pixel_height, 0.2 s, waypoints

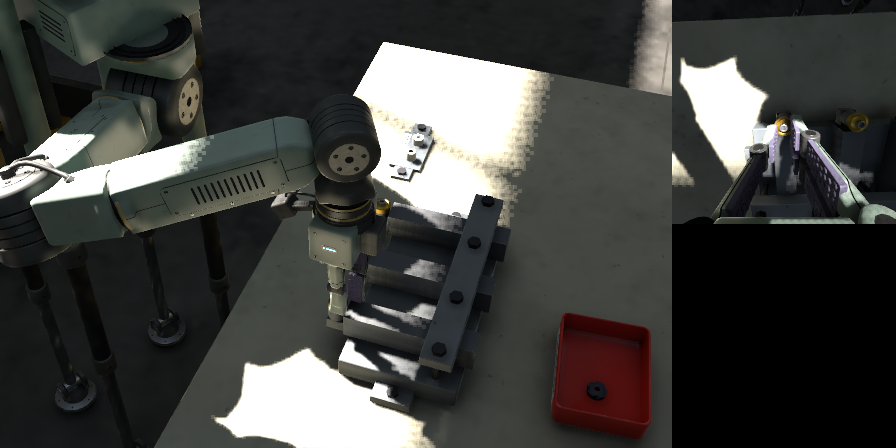R 7 807 702, 0 100 0, 37 0 93, 15. Base. Camera 895, 0 70 72, 100 0 0

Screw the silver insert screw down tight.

R341293088500500500500 B500500500
